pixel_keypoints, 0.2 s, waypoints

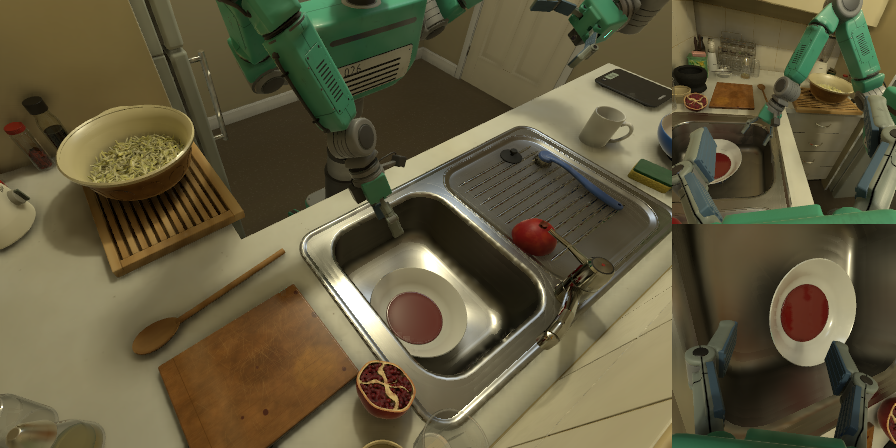R 120 -2 775, 41 75 51, 28 43 -86, 79. L 401 -354 631, -91 35 -21, -39 -89 22, 116. Base. Camera 808, 1 -63 -78

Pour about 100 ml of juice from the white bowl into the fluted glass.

R531449522545501502557520541 L762192499695172500734257499 B500500500
